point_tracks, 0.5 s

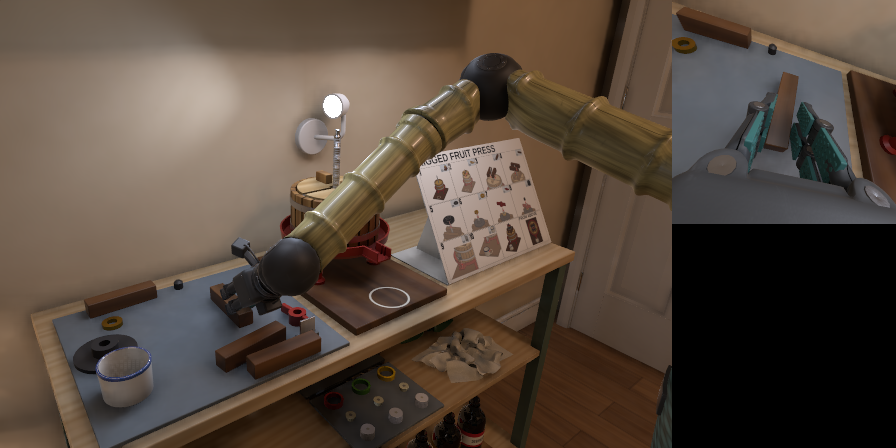R -181 137 914, -50 32 81, 80 -21 57, 29. Camera 1274, 3 -93 -37
0: (262.5, 282.1, 0.817)
1: (226.5, 299.9, 0.900)
2: (250.3, 292.3, 0.928)

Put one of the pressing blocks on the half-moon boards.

0: (267.2, 243.8, 0.800)
1: (232.6, 264.8, 0.886)
2: (251.8, 259.5, 0.908)
